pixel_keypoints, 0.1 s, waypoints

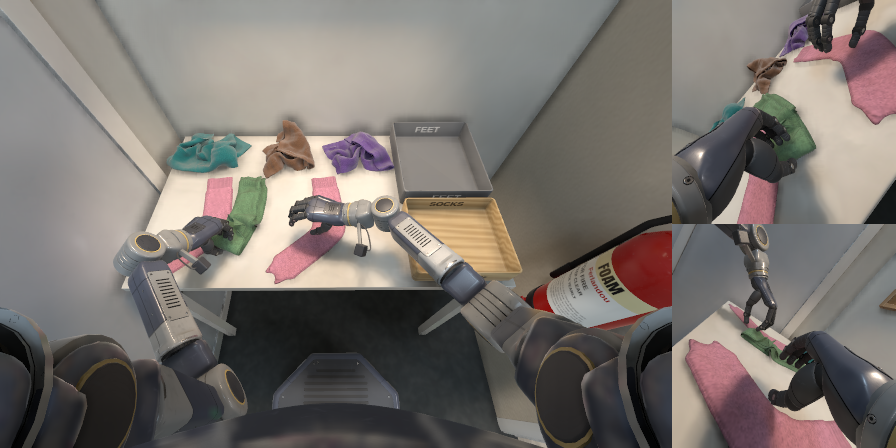R -89 7 753, -56 34 76, -80 -45 -39, 50, tips 15 14 125, 21 79 126, 4 79 125, -13 80 122, -27 82 110. L -308 53 747, 4 42 91, -38 85 -37, 29, tips 15 -25 124, 21 -69 126, 4 -69 125, -13 -70 122, -27 -71 110. Base. Head 0 58. Camera 1508, 0 -53 -85

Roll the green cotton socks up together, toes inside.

R490478500476510497457495502t500500500m500500500l500499500 L371508536387544531396522531t500500500i500500500m500500500l500500500 B501500500 E501499
